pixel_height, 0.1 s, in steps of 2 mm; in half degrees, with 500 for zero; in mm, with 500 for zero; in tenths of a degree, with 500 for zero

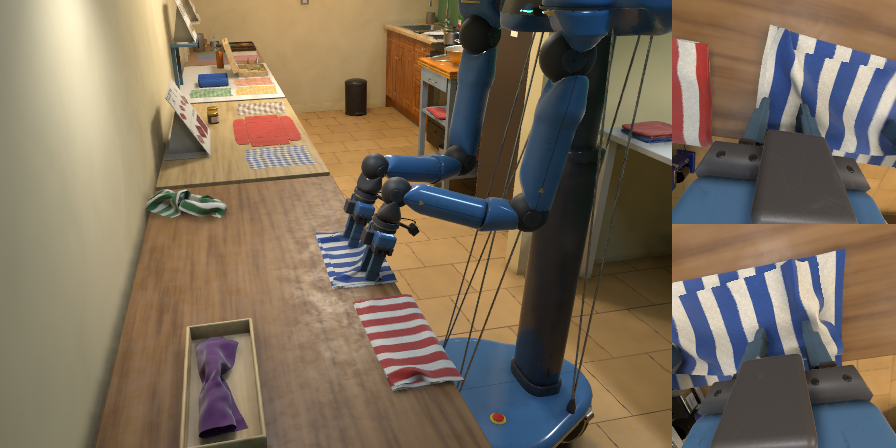R 29 721 1449, -31 95 -6, -20 0 98, 50. L 69 721 1256, -31 95 -6, -21 0 98, 40. Base. Camera 1540, -1 42 91, 100 2 0

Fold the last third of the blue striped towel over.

R350238409500500500500 L367271408500500500500 B500500500
